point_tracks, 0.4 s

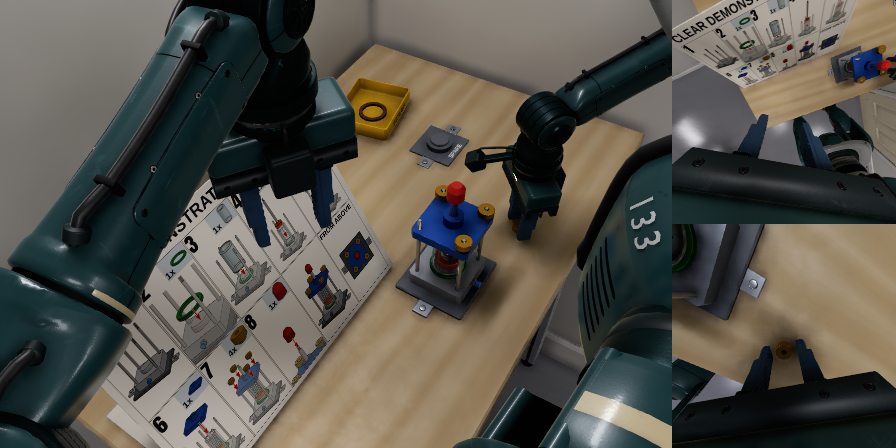R 291 -2 998, 5 65 76, -13 -75 65, 34. L -38 -3 541, 6 64 77, 94 -30 18, 44. Base. Camera 794, -6 -65 -76
0: (532.7, 167.3, 0.907)
1: (524.3, 234.4, 0.980)
2: (513.4, 209.0, 1.015)
10: (270.8, 110.7, 0.449)
11: (325.6, 208.3, 0.546)
12: (254.5, 230.8, 0.535)
base: (0.000, 0.000, 0.000)

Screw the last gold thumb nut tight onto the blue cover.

0: (532.6, 168.5, 0.908)
1: (520.6, 227.3, 0.993)
2: (516.6, 217.8, 1.006)
10: (270.6, 110.8, 0.449)
11: (325.5, 208.3, 0.547)
12: (254.4, 230.8, 0.535)
